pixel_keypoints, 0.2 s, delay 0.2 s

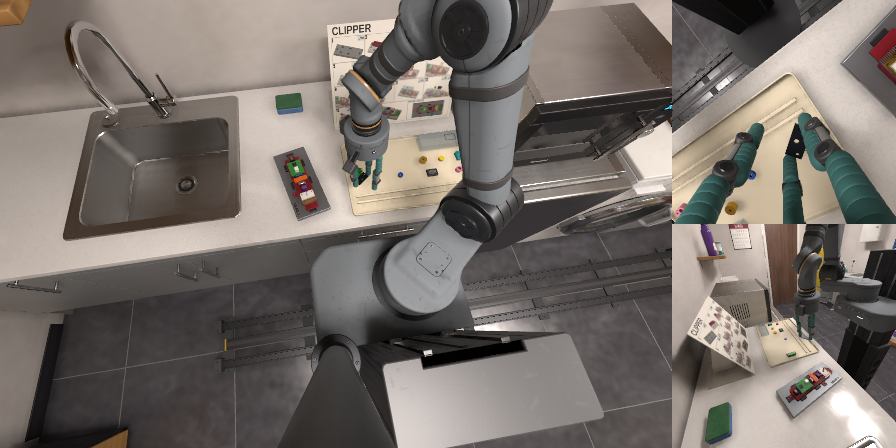R 85 -125 750, 10 44 89, -96 29 -4, 45. Base. Camera 767, 0 -36 -93

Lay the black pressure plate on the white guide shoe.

R484396493499440489479440497
